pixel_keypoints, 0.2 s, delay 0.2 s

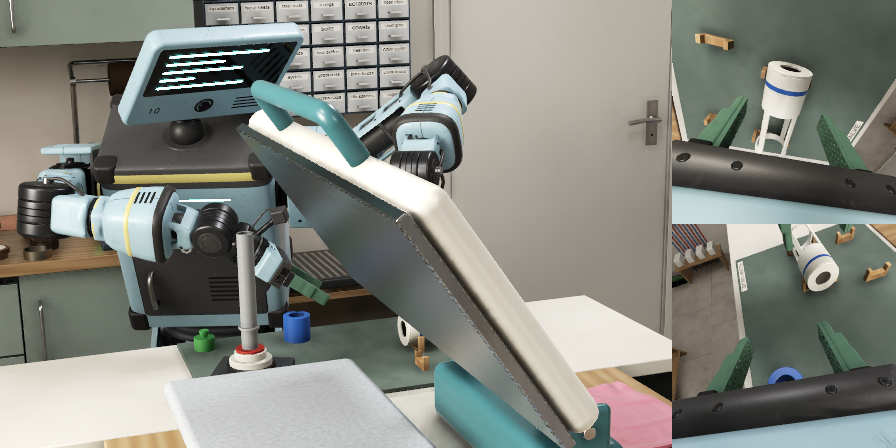R -33 115 1898, 82 51 26, 17 21 -96, 74. L 148 115 1853, 9 97 24, -29 -21 94, 81. Camera 622, -3 -98 -22

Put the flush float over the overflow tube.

R400554486447591495466611497 L580497500
